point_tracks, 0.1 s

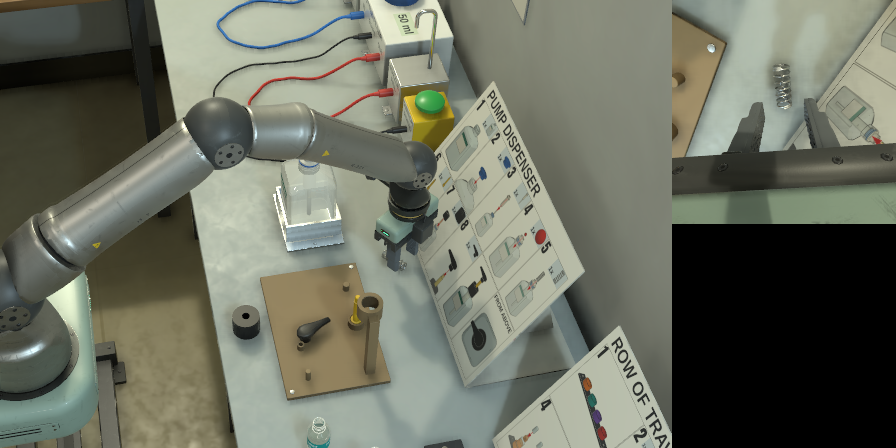R 116 54 1935, -2 66 75, 68 -54 50, 40. Base. Camera 1529, 3 -66 -75
0: (407.0, 207.9, 1.845)
1: (390.6, 264.0, 1.920)
2: (413.0, 244.6, 1.950)
base: (0.000, 0.000, 0.000)

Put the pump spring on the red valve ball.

0: (405.8, 214.3, 1.857)
1: (389.3, 269.8, 1.932)
2: (411.9, 250.8, 1.962)
